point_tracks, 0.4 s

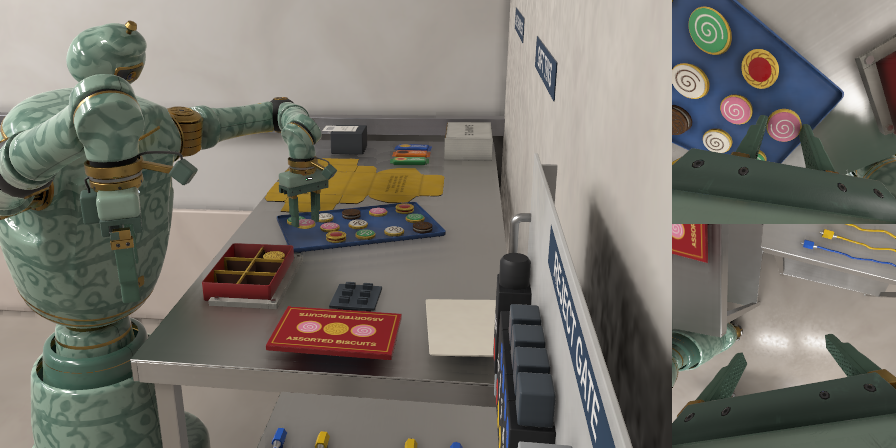R -266 63 944, 3 93 36, 26 34 -90, 110. L -74 -12 1752, 3 94 35, -81 22 -54, 46. Base. Camera 651, -3 -94 -35
0: (116.1, 183.2, 0.901)
1: (128.8, 252.9, 1.003)
2: (129.7, 293.0, 0.885)
10: (302.1, 170.0, 1.711)
11: (292.7, 221.2, 1.734)
12: (315.7, 215.2, 1.770)
base: (0.000, 0.000, 0.000)

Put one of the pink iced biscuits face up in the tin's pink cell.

0: (116.1, 183.6, 0.901)
1: (128.8, 253.3, 1.003)
2: (129.7, 293.5, 0.885)
10: (290.9, 163.9, 1.634)
11: (281.5, 217.4, 1.659)
12: (305.1, 211.5, 1.693)
